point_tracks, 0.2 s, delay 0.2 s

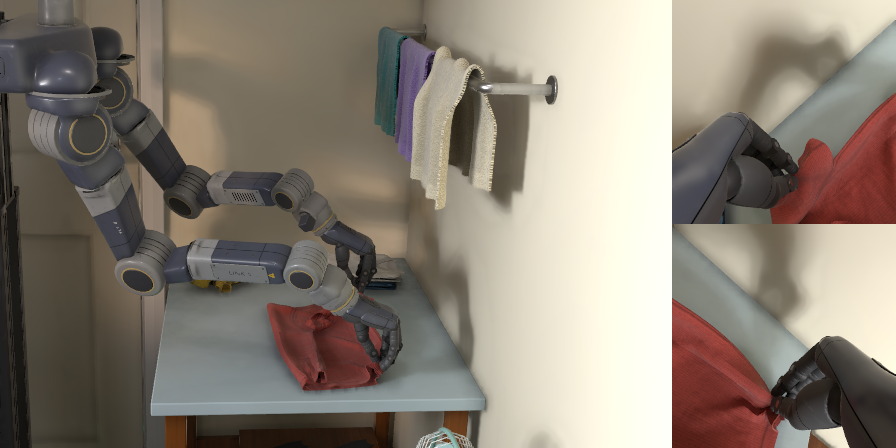R 78 240 1644, 11 94 32, 96 -18 21, 0, tips 15 42 125, 19 54 126, 3 49 125, -12 47 122, -28 49 110. L 44 125 1862, 8 95 30, -100 8 3, 0, tips 14 -39 125, 21 -52 126, 3 -49 125, -13 -47 122, -28 -50 109. Base. Camera 740, 5 -96 -29
0: (372.3, 295.9, 1.606)
1: (373.2, 358.4, 1.642)
2: (383.9, 356.1, 1.646)
3: (0.015, 0.042, 0.125)
4: (0.019, 0.054, 0.126)
5: (0.003, 0.049, 0.125)
6: (-0.012, 0.047, 0.122)
7: (-0.028, 0.049, 0.110)
10: (352.5, 228.8, 1.825)
11: (352.0, 285.3, 1.862)
12: (361.9, 284.5, 1.861)
13: (0.014, -0.039, 0.125)
14: (0.021, -0.052, 0.126)
15: (0.003, -0.049, 0.125)
16: (-0.013, -0.047, 0.122)
17: (-0.028, -0.050, 0.109)
base: (0.000, 0.000, 0.000)

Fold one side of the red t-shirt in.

0: (361.0, 297.1, 1.601)
1: (366.7, 359.0, 1.639)
2: (377.3, 356.0, 1.643)
3: (0.019, 0.075, 0.107)
4: (0.020, 0.032, 0.117)
5: (0.005, 0.040, 0.121)
10: (330.6, 230.1, 1.811)
11: (332.9, 286.6, 1.850)
12: (342.7, 285.0, 1.852)
13: (0.019, -0.074, 0.107)
14: (0.019, -0.031, 0.116)
15: (0.005, -0.041, 0.120)
17: (-0.028, -0.049, 0.109)
